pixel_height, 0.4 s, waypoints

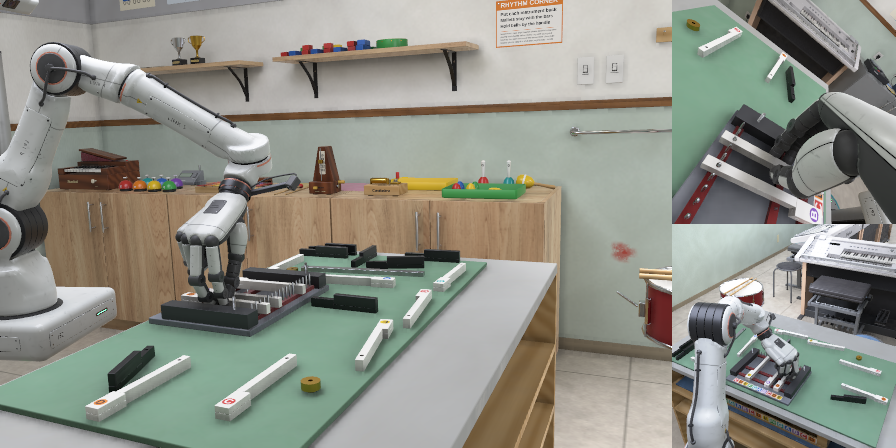R -226 332 1182, -1 100 -4, -48 -4 -88, 7, tips 20 51 177, 34 79 179, 8 80 178, -14 61 79, -31 59 72. Base. Camera 387, -1 17 99, 100 4 0

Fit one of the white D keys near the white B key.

R222294056500500500499t500499500i500501500m500501500r500500500l501500500
